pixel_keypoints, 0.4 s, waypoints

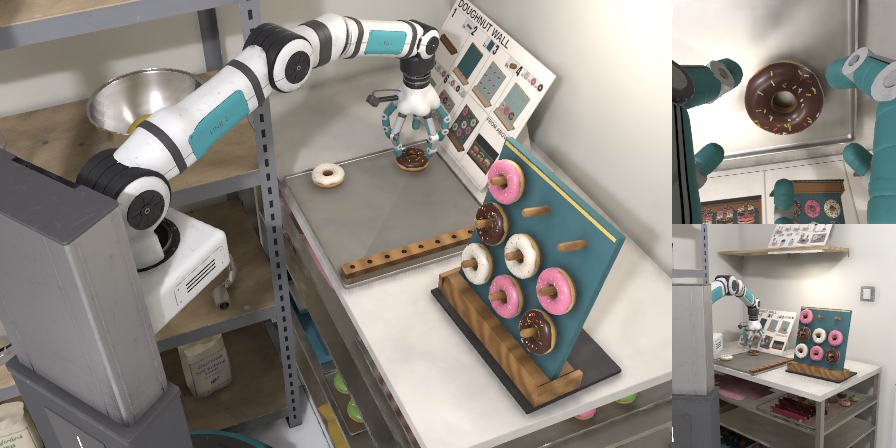R 180 -195 1834, 4 75 66, 69 -50 53, 100, tips 0 -58 147, 55 -18 146, 34 47 147, -34 47 146, -55 -18 146. Base. Camera 1146, -3 -75 -66

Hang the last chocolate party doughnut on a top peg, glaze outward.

R578320509560402510590370507t500505500i495501500m497496500r502496500l505502500 B500500500
